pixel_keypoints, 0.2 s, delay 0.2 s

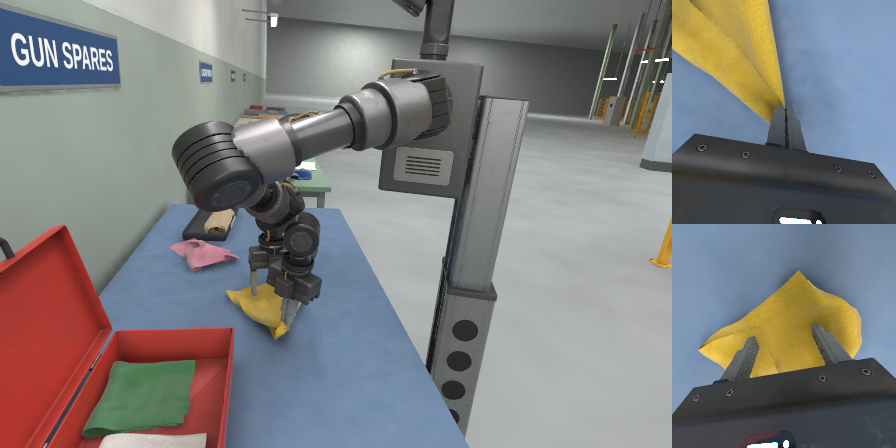R -181 177 1126, -8 95 31, 93 -4 37, 75. L -108 208 914, -19 90 38, 82 36 -44, 2. Base. Camera 1351, 7 -95 -32

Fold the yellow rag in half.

R435534499414599498451593501 L459569500454641502448636499 B500500500
